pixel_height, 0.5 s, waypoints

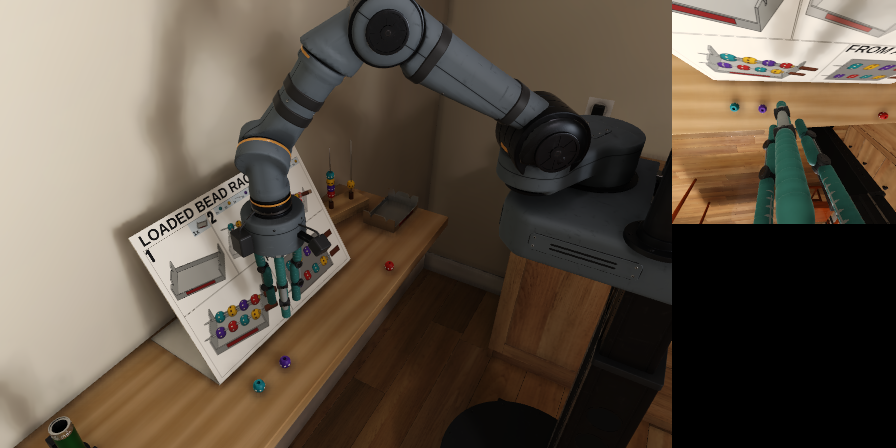R -106 608 638, 1 100 1, -17 -1 98, 36. Base. Camera 724, -1 57 82, 100 2 0

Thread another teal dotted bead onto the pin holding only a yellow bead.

R255368053499500501500
